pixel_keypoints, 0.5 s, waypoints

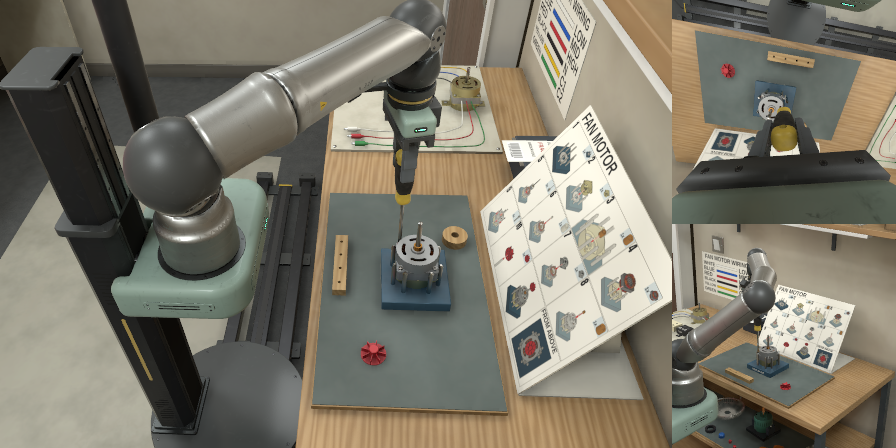R 106 -90 875, 1 72 69, -20 -68 71, 31. Base. Camera 802, -2 -72 -69

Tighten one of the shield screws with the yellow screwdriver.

R572316504560424511572404497 B500500500
